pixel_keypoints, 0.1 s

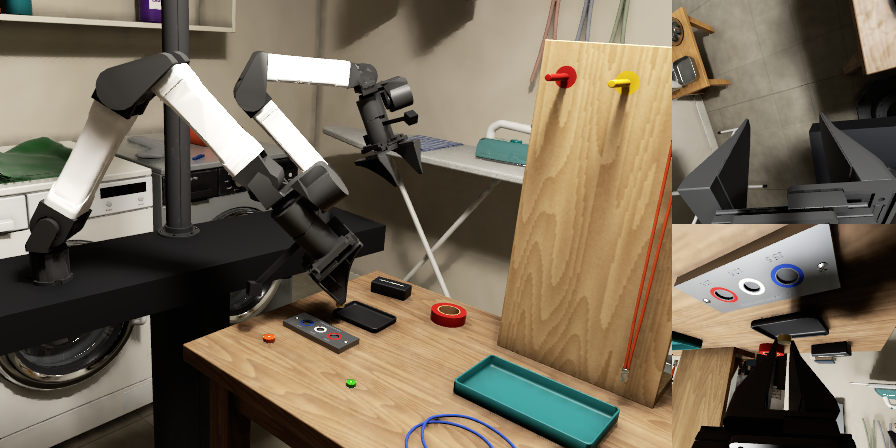R 4 128 1061, 62 66 42, -29 -30 91, 14. L 162 -110 1381, 35 92 20, -78 40 -49, 75. Camera 493, 6 -95 -30

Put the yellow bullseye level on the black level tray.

R478543516523613519517603514
